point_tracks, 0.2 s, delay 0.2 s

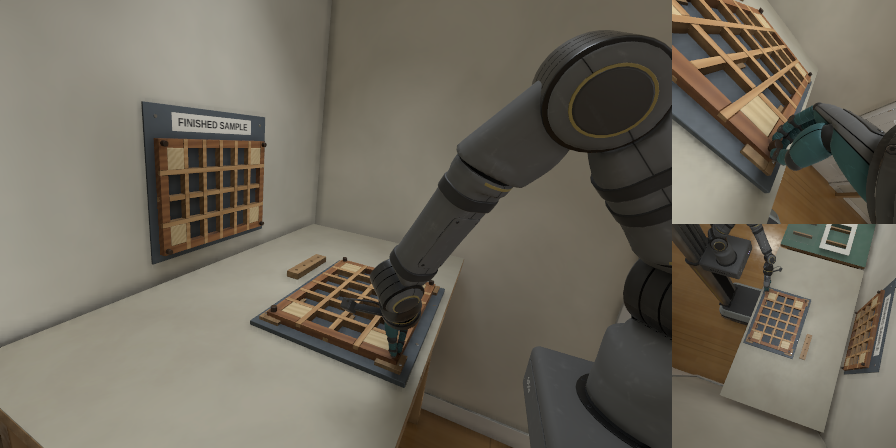R 113 239 632, -6 95 30, 45 -25 86, 6, tips 11 29 103, 20 49 105, 5 46 105. Base. Camera 1236, 9 -96 -27
0: (401.3, 291.8, 0.595)
1: (391.7, 351.1, 0.621)
2: (395.7, 343.3, 0.643)
3: (0.011, 0.029, 0.103)
4: (0.020, 0.049, 0.105)
5: (0.005, 0.046, 0.105)
base: (0.000, 0.000, 0.000)

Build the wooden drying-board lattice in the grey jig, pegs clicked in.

0: (400.8, 293.3, 0.596)
1: (391.3, 352.3, 0.621)
2: (395.2, 344.7, 0.643)
3: (0.011, 0.028, 0.103)
4: (0.020, 0.050, 0.105)
5: (0.005, 0.047, 0.105)
